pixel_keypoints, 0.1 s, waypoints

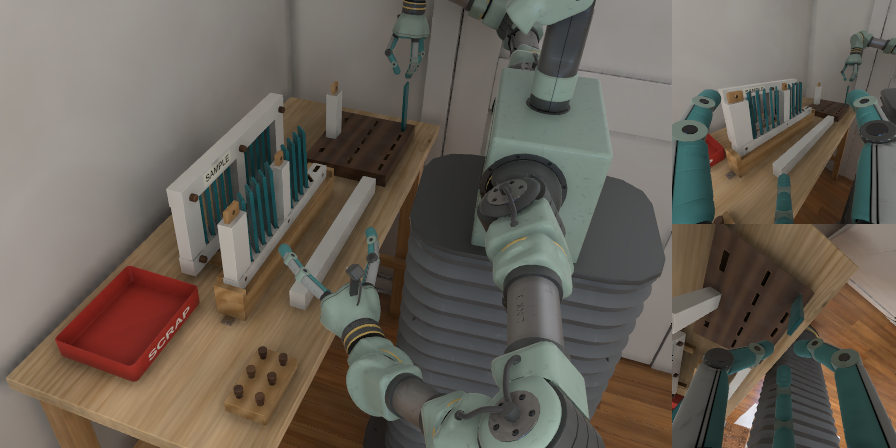R 187 -411 1614, -7 87 49, 95 21 -23, 27, tips 0 -22 146, 19 11 147, -19 11 147. L -12 61 981, -31 -63 71, 84 -53 -10, 142, tips 0 82 147, 71 -41 147, -71 -41 147. Base. Camera 847, 2 -79 -61

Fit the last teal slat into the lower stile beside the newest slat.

R579210520567275519581278520t500501500i499500500m501500500 L516636500533515500451593500 B500500500
